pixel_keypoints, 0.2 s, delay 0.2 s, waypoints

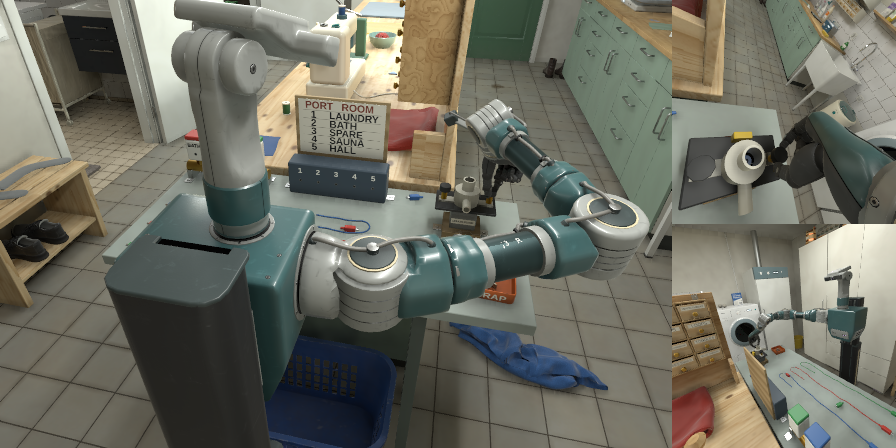R 361 -81 1065, -2 81 59, 75 -38 55, 10, tips 12 28 124, 16 65 125, 6 43 65, -9 41 58, -22 41 53. Base. Camera 1558, 0 -82 -58

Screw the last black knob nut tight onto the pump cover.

R665375502647449503660443500t500497500i500503500m500500501r500500501l500500501 B500500500
